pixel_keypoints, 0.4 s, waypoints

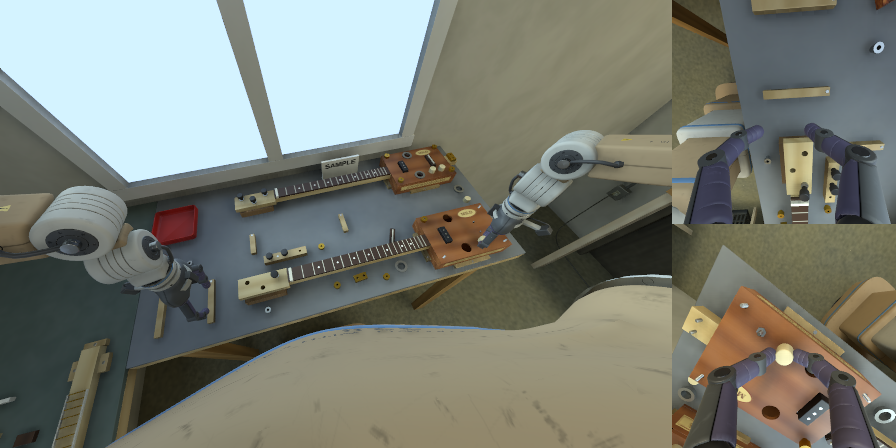R 433 42 652, 8 51 85, -64 69 -35, 16, tips 0 -16 146, 0 16 146. L -313 175 534, 0 54 84, -25 -82 52, 47, tips 0 32 146, 0 -32 146. Base. Head -14 57. Camera 646, 0 -54 -84

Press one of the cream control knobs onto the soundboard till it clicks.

R669489508647518503644525511t500513495i500482493 L338583500370586503368631496t500500500i500499500 B500500500 E500500
